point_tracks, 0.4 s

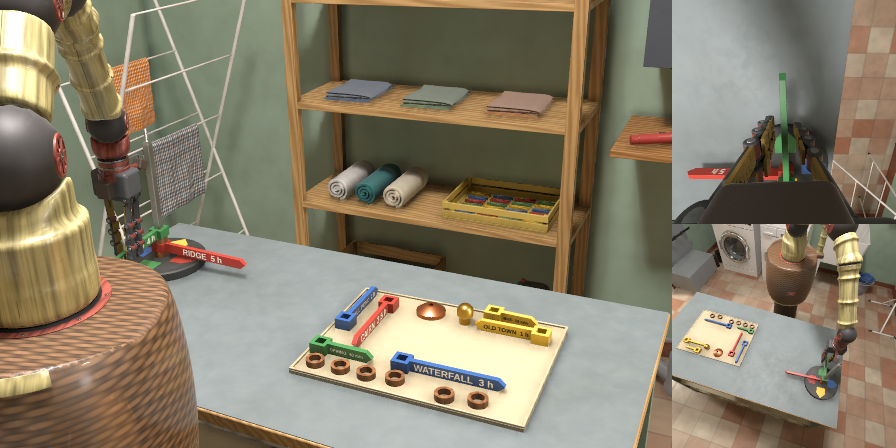R -452 50 1728, 4 92 39, -91 -13 39, 30. Base. Camera 1619, -4 -92 -39
0: (117.4, 194.4, 1.681)
1: (134.7, 248.0, 1.718)
2: (116.0, 244.8, 1.738)
base: (0.000, 0.000, 0.000)

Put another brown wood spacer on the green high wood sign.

0: (126.4, 181.5, 1.648)
1: (143.3, 236.8, 1.684)
2: (125.3, 233.0, 1.706)
